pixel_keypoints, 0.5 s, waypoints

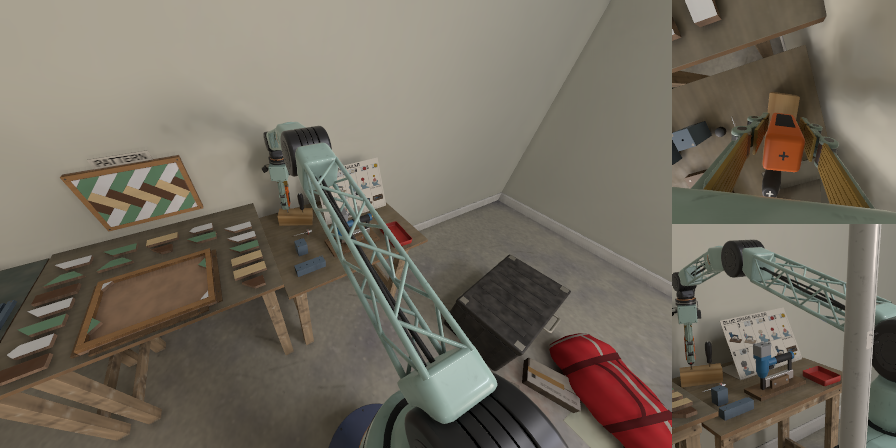R -275 -123 1244, 0 75 66, -3 -66 75, 60. Base. Head -18 41. Camera 867, 0 -75 -66

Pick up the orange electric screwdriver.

R445433487447469487449456488 B500500500 E500500
